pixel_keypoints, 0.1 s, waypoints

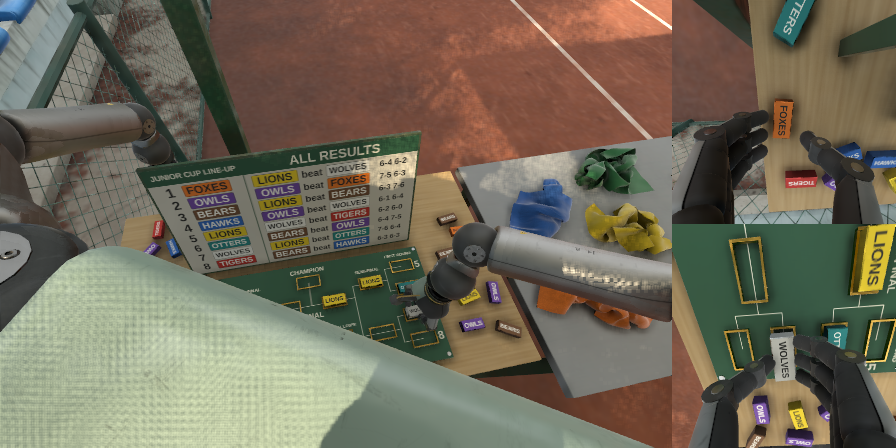R 211 214 726, 0 50 87, -18 -85 49, 20, tips 0 -19 144, 23 19 146, 0 19 146, -23 19 146. L -433 -53 880, 1 54 84, 9 84 -53, 36, tips 0 28 145, 23 -26 147, 0 -26 147, -23 -26 147. Base. Head 20 60. Camera 799, 0 -49 -87

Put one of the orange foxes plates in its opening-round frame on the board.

R596607523583633525580619514t500524489i500485495m500486495r500485495 L344443529360492524363467528t500501500i500499500m500500500r500500500 B500500500 E499500
